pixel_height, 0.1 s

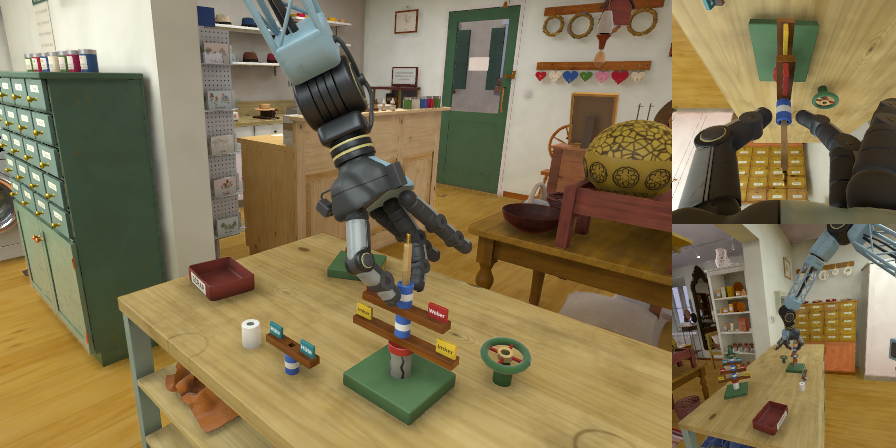R 94 265 563, 37 87 -32, 71 -4 71, 32, tips 0 -28 175, 30 122 160, 0 27 178, -30 122 159. Camera 431, 0 31 95, 100 -1 0

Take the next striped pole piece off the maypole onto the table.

R401280166500500500496t500502501i500504496m500496500r500503497
